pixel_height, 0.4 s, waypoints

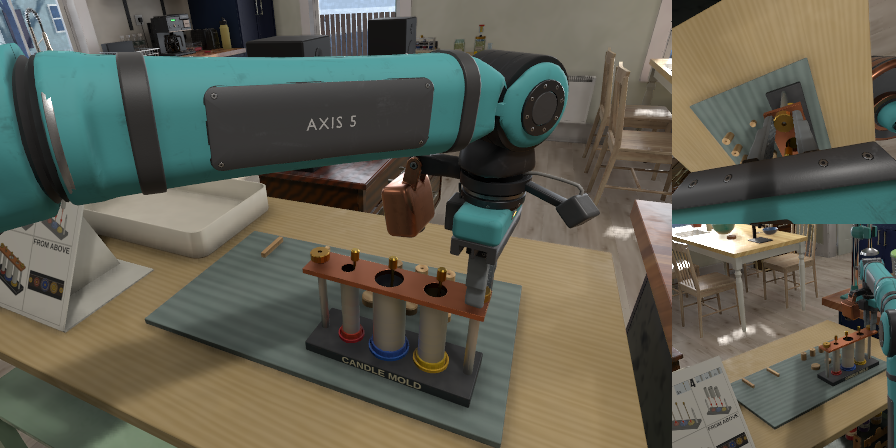R 157 316 405, 0 100 0, -55 0 -84, 25. Camera 489, -2 48 88, 100 5 0

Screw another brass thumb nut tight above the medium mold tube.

R478287174500624500490
